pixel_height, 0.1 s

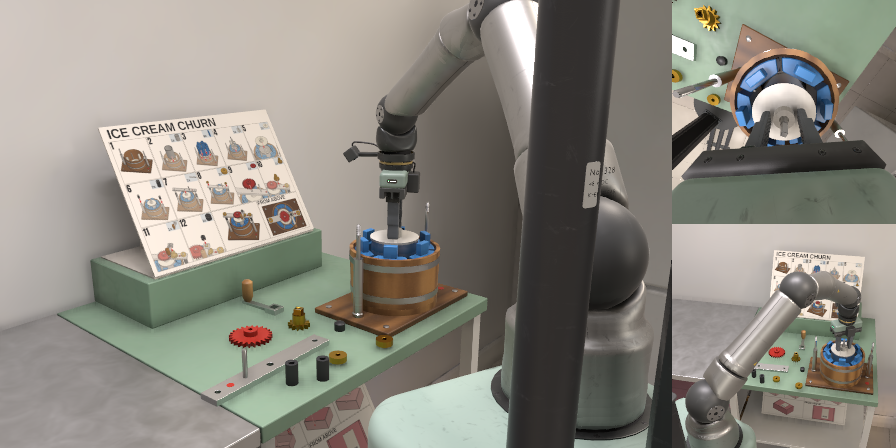R 111 356 1223, 0 100 0, 20 0 98, 38. Base. Camera 512, 0 27 96, 100 1 0

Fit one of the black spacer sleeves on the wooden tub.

R394227160500500500505
